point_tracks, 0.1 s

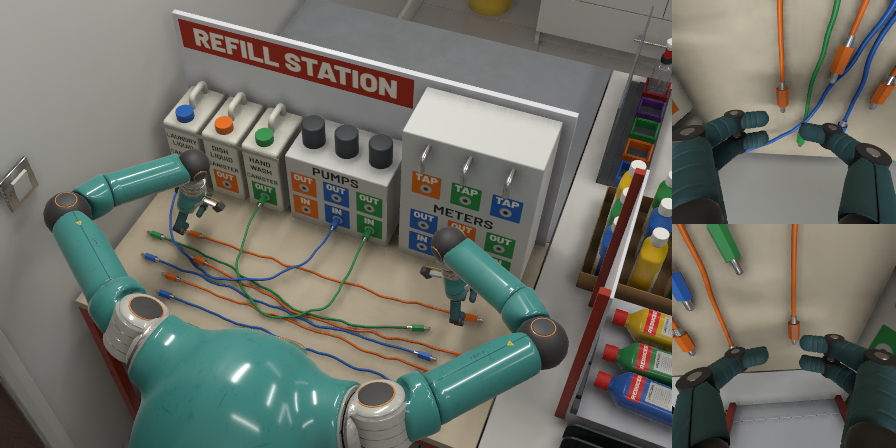R 287 189 1858, 25 63 73, 35 -77 54, 30, tips 0 -24 129, 12 23 130, -12 23 130. L -357 -8 2046, -18 52 83, -42 72 -54, 29, tips 0 24 129, 12 -23 131, -12 -23 130. Base. Camera 1623, -3 -64 -77
0: (456.3, 276.3, 1.770)
1: (461.3, 317.3, 1.844)
2: (467.3, 298.9, 1.871)
3: (0.000, -0.024, 0.129)
4: (0.012, 0.023, 0.130)
5: (-0.012, 0.023, 0.130)
10: (190.9, 192.6, 1.946)
11: (184.0, 227.1, 2.033)
12: (194.5, 212.5, 2.060)
13: (0.000, 0.024, 0.129)
14: (0.012, -0.023, 0.131)
15: (-0.012, -0.023, 0.130)
base: (0.000, 0.000, 0.000)

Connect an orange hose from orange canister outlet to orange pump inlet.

0: (459.3, 278.5, 1.779)
1: (464.2, 319.5, 1.852)
2: (470.7, 301.3, 1.879)
10: (192.3, 194.7, 1.956)
11: (186.3, 229.2, 2.043)
12: (196.1, 214.2, 2.070)
13: (0.000, 0.024, 0.130)
14: (0.012, -0.022, 0.130)
15: (-0.012, -0.023, 0.131)
